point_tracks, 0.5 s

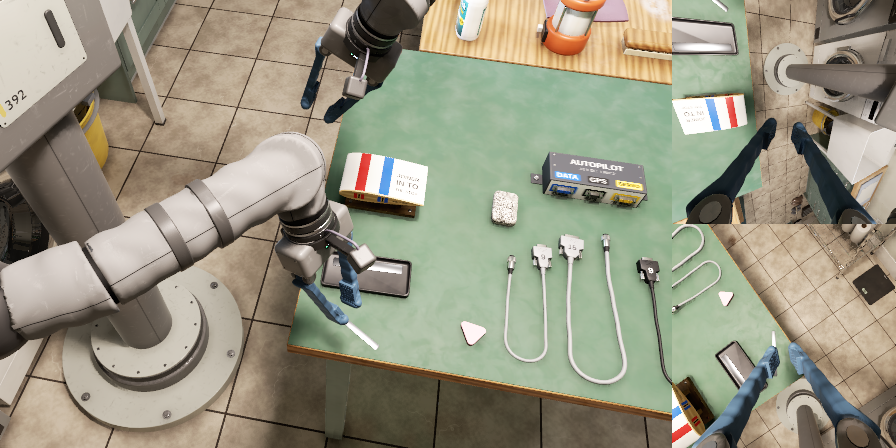R 10 115 830, 26 71 66, -59 66 -47, 16. L -22 -182 902, -41 40 82, -85 -50 -18, 24. Camera 882, 2 -56 -83
0: (318.5, 247.1, 0.751)
1: (349.7, 295.8, 0.839)
2: (334.8, 314.1, 0.822)
10: (354.4, 54.0, 0.803)
11: (308.0, 95.9, 0.898)
12: (332.8, 111.4, 0.906)

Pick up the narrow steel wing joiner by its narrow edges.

0: (361.6, 279.8, 0.812)
1: (393.0, 328.4, 0.888)
2: (377.8, 344.9, 0.872)
10: (392.3, 70.0, 0.829)
11: (332.8, 123.8, 0.889)
12: (355.8, 131.2, 0.915)
